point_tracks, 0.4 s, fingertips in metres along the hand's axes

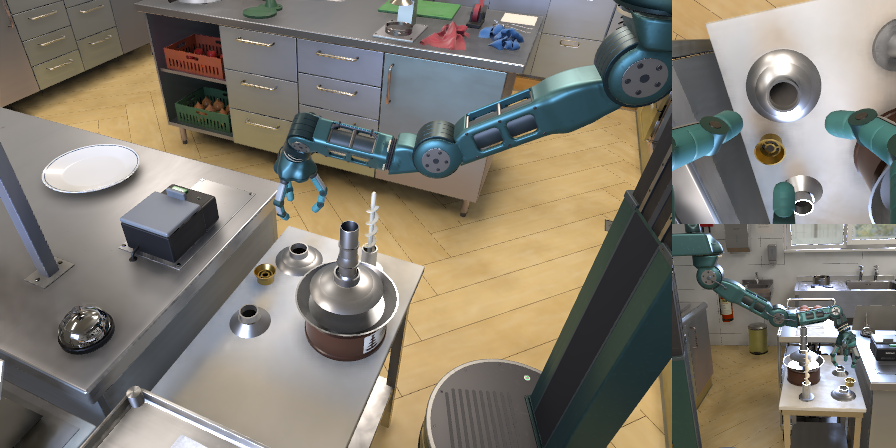R -94 -44 1180, -1 78 62, 43 57 -70, 70, tips 0 -43 152, 38 22 152, -37 21 152. Base. Camera 881, 2 -78 -62
0: (294.2, 162.1, 1.105)
1: (289.3, 195.0, 1.212)
2: (303.2, 215.1, 1.149)
3 thumb: (0.000, -0.043, 0.152)
4 index: (0.038, 0.022, 0.152)
5 middle: (-0.037, 0.021, 0.152)
base: (0.000, 0.000, 0.000)

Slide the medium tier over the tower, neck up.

0: (295.0, 178.6, 1.132)
1: (290.2, 209.4, 1.238)
2: (303.8, 229.7, 1.175)
4 index: (0.038, 0.021, 0.152)
